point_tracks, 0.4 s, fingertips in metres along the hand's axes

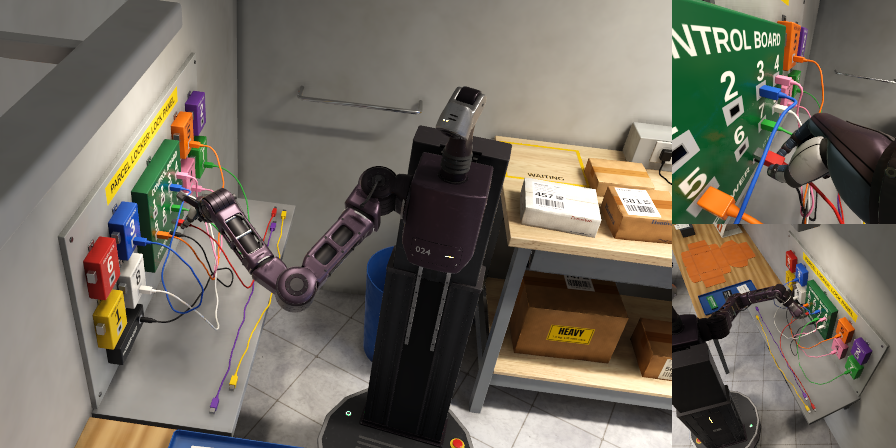R -376 -5 1747, -63 58 52, 11 -59 80, 5, tips 14 26 105, 13 49 105, 5 37 55, -8 36 49, -18 34 44. Base. Camera 2152, 8 -80 -59
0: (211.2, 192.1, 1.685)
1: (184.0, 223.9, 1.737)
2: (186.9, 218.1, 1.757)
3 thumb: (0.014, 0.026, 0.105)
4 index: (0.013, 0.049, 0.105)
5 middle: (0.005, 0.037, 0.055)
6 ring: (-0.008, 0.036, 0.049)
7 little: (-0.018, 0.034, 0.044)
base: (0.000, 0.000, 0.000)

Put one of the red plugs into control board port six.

0: (200.3, 188.4, 1.680)
1: (177.8, 222.0, 1.738)
2: (179.9, 217.1, 1.754)
3 thumb: (0.014, 0.037, 0.102)
4 index: (0.014, 0.039, 0.102)
5 middle: (0.005, 0.037, 0.053)
6 ring: (-0.008, 0.036, 0.048)
7 little: (-0.018, 0.034, 0.043)
